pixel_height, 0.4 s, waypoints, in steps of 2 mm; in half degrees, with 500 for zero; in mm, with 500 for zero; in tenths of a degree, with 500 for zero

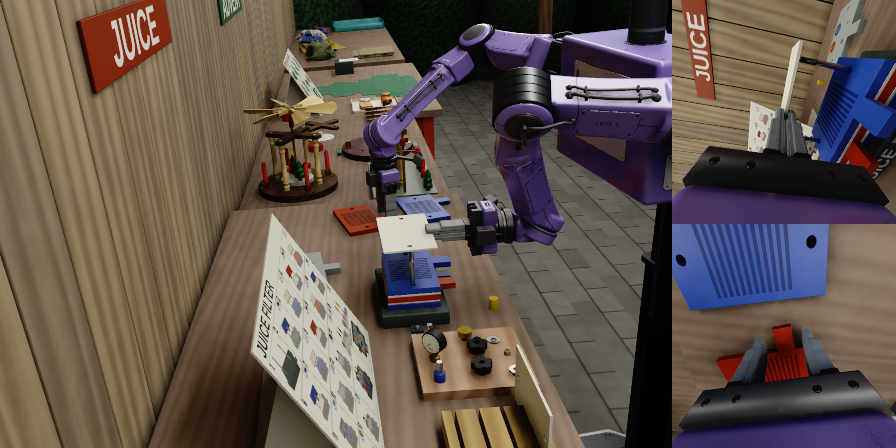R 76 670 1599, 0 100 0, 27 0 -96, 49. L 140 544 1176, -100 0 -1, 0 100 0, 3. Base. Camera 1548, -3 40 92, 100 8 0

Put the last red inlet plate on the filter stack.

R386215432500500501499 L433242490500501501497 B500500500
